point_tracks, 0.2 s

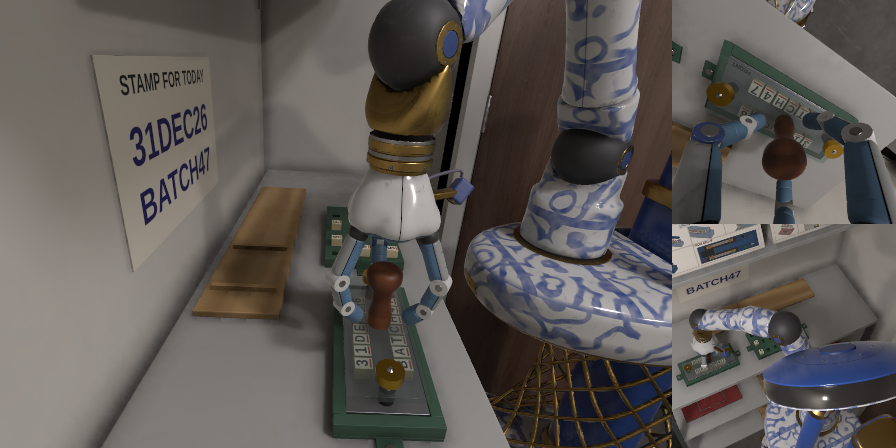R 49 84 402, -6 91 40, 1 40 -92, 49, tips 0 -32 146, 28 16 146, -28 17 146. Base. Camera 307, 5 -91 -40
0: (393.6, 195.5, 0.354)
1: (376.8, 282.7, 0.434)
2: (384.3, 320.6, 0.371)
3: (0.000, -0.032, 0.146)
4: (0.028, 0.016, 0.146)
5: (-0.028, 0.017, 0.146)
base: (0.000, 0.000, 0.000)

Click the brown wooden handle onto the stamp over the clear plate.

0: (394.5, 188.4, 0.351)
1: (377.1, 276.0, 0.434)
2: (385.5, 316.9, 0.365)
3: (0.000, -0.038, 0.147)
4: (0.033, 0.019, 0.146)
5: (-0.033, 0.019, 0.147)
